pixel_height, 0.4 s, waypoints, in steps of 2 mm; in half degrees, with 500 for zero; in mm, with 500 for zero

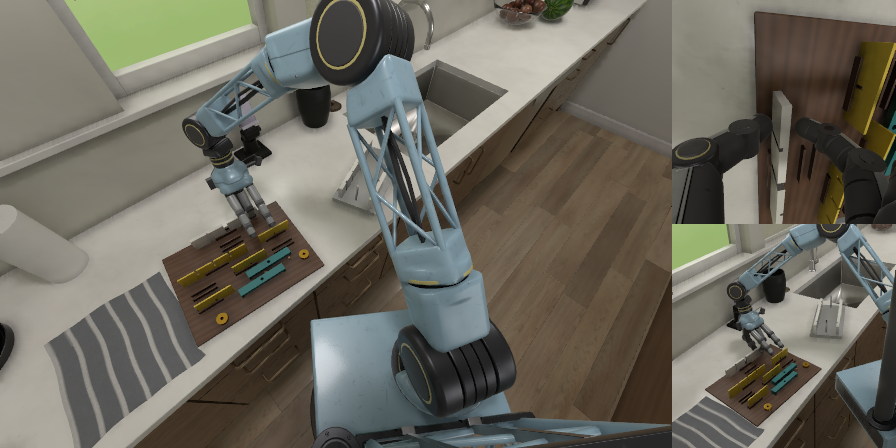R -280 706 523, 14 97 -20, 57 -25 -78, 22, tips 0 -24 176, 30 125 157, 0 21 178, -30 124 157. Camera 1676, 0 83 56, 100 0 0

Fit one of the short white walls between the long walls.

R247210484500500500497t500503500i500500500m500497500r500500500
